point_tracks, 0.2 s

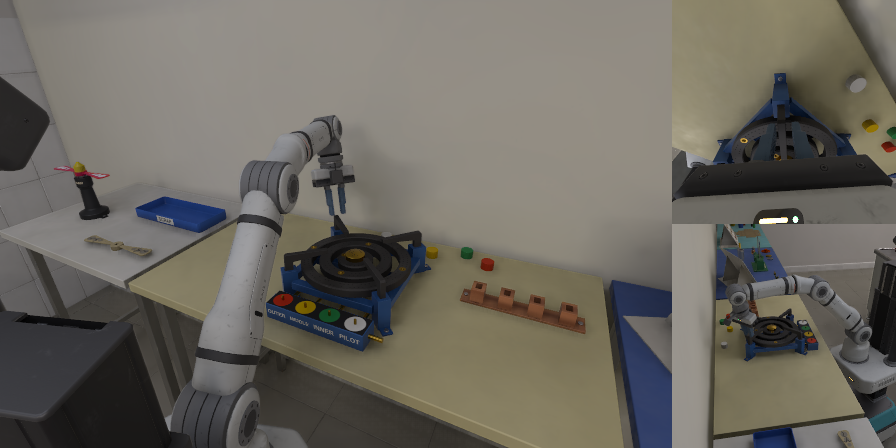R 4 -39 1067, 13 98 17, 95 -17 27, 22. Base. Camera 560, -4 -90 -43
0: (330.8, 166.8, 1.047)
1: (329.2, 210.5, 1.061)
2: (343.2, 208.1, 1.072)
base: (0.000, 0.000, 0.000)

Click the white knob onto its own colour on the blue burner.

0: (333.8, 159.5, 1.038)
1: (330.4, 204.8, 1.047)
2: (351.7, 199.2, 1.078)
